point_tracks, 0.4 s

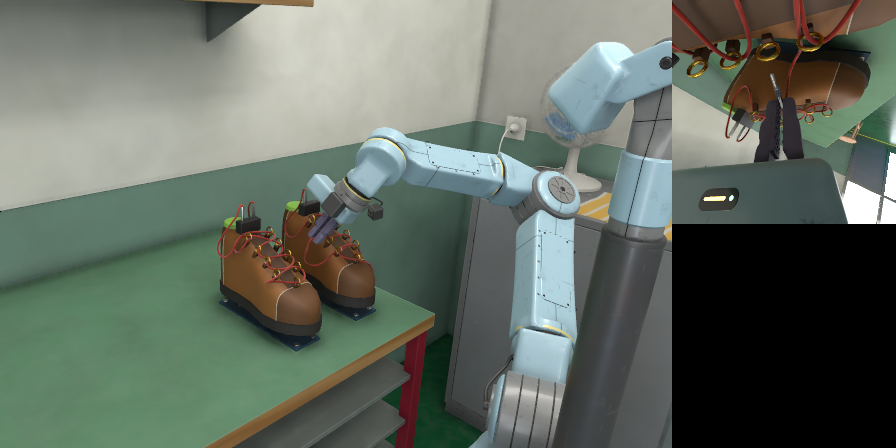R -33 22 1054, -60 72 35, 61 70 -38, 5. Base. Camera 563, 5 -93 -36
0: (357.3, 187.0, 1.012)
1: (313.4, 230.1, 1.059)
2: (321.3, 239.4, 1.050)
base: (0.000, 0.000, 0.000)

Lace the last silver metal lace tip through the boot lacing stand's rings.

0: (359.2, 189.3, 1.020)
1: (316.4, 232.9, 1.066)
2: (322.8, 240.5, 1.058)
